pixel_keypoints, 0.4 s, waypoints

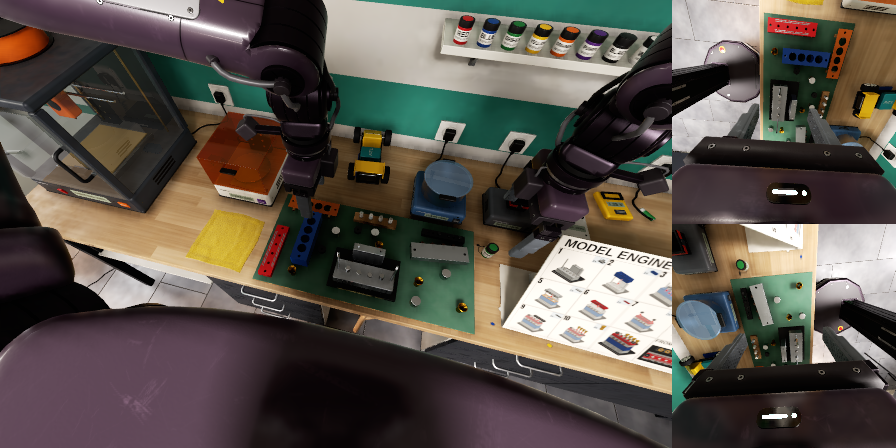R 318 -4 479, 0 51 86, -24 84 -49, 110. L -43 -55 509, 0 51 86, 24 -84 49, 70. Base. Camera 1540, 0 -51 -86

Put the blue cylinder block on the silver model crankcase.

R684487706 L475446693485471650473522663 B500500500
